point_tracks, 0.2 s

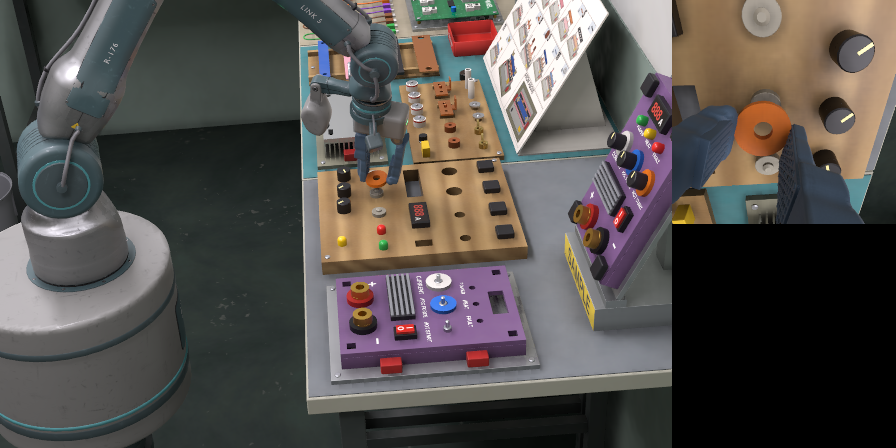R 55 -90 1913, -2 69 72, -97 -19 16, 34. Base. Camera 1827, -7 -84 -54
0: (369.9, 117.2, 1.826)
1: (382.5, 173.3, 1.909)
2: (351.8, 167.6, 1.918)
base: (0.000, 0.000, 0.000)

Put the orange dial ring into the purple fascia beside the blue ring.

0: (378.7, 125.2, 1.779)
1: (388.8, 183.8, 1.860)
2: (360.6, 178.6, 1.867)
